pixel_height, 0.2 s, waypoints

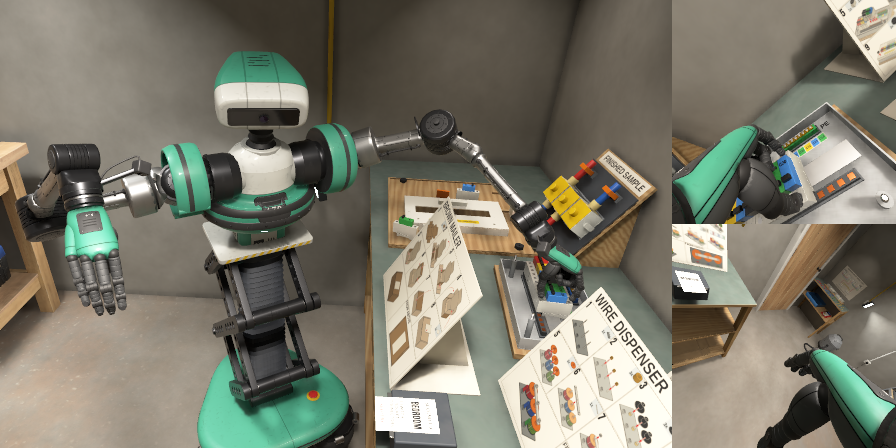R -367 517 687, 0 100 0, 46 0 -89, 96, tips 15 -12 123, 21 106 124, 4 106 125, -13 107 122, -28 104 102. L 563 731 970, 0 100 -3, -99 1 17, 37, tips 15 -10 124, 15 -82 125, 7 -43 71, -10 -40 61, -22 -39 55. Base. Camera 826, 1 49 87, 100 -3 0

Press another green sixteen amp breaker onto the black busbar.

R113284310 L557294096500500500499t500499500i500500500m500500502r500500502l500499503 B500500500
